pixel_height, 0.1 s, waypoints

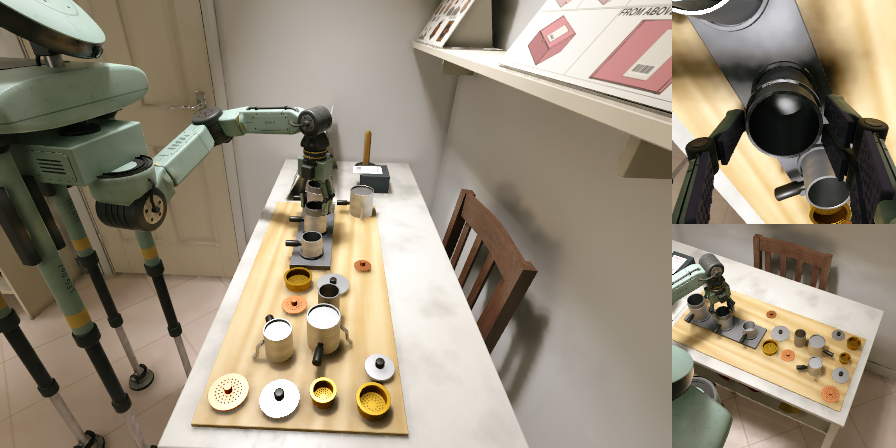R -49 469 882, 0 100 0, 88 0 -48, 67. Base. Camera 584, 1 52 86, 100 -3 0

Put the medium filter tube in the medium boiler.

R314204116500500500506 B501500500
